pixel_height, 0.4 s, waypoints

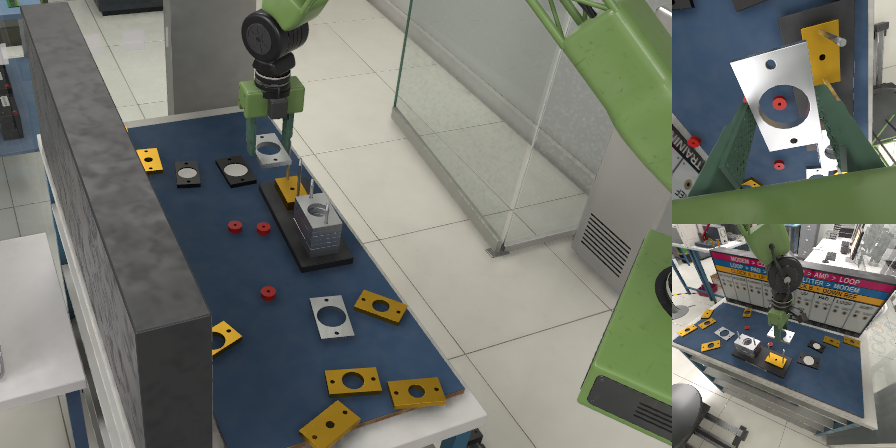R -53 816 1258, -1 100 0, 92 1 39, 57. Base. Camera 973, 6 62 79, 100 -9 0

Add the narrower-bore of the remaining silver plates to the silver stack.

R316177167499502499490 B500500500
